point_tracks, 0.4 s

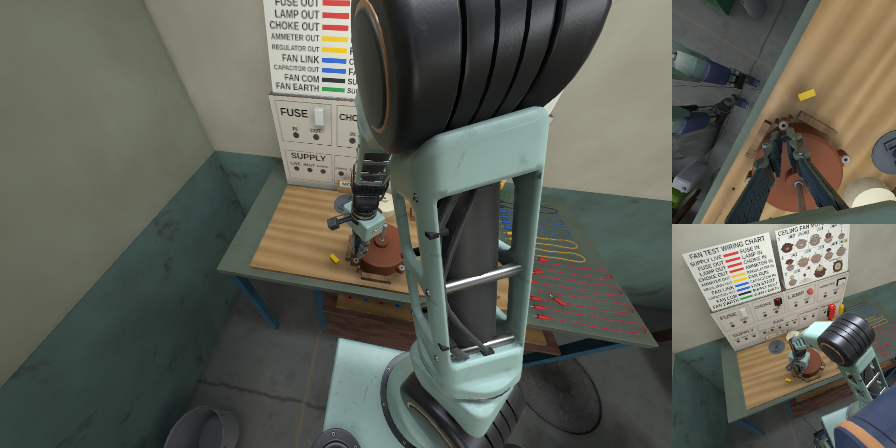R 71 82 693, 1 63 78, -57 -64 52, 10. Base. Camera 722, 0 -63 -78
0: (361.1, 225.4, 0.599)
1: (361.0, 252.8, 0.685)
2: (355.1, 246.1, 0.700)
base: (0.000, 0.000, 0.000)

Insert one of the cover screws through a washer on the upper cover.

0: (361.1, 226.4, 0.602)
1: (360.0, 252.4, 0.690)
2: (355.9, 247.8, 0.701)
